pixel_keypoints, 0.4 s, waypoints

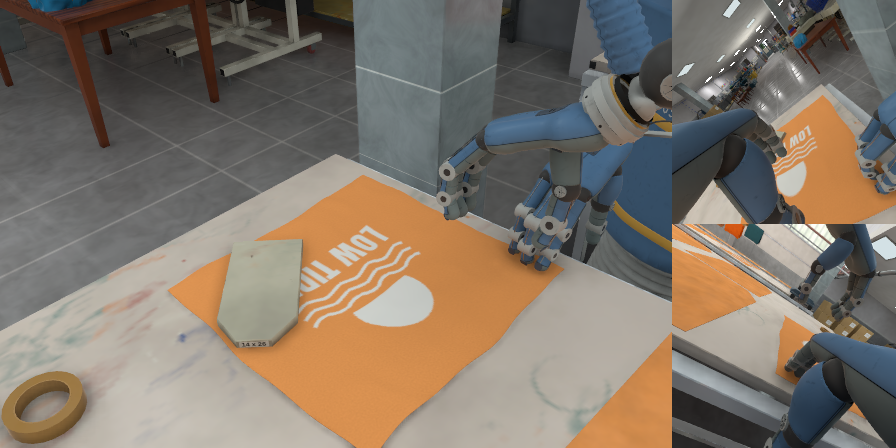R 430 39 1175, -11 88 46, -78 21 -59, 154, tips 26 -17 196, 37 167 198, 7 169 199, -22 169 194. L 254 -12 958, -16 84 52, 79 42 -44, 100, tips 26 -12 198, 37 -138 200, 7 -138 200, -22 -139 194. Camera 737, -6 -82 -58

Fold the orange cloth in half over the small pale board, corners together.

R743430522749501522700535520t500500500i500500500m500499500r500500500 L691380500703514499630462501t500500500i500499500m500500500r500500500
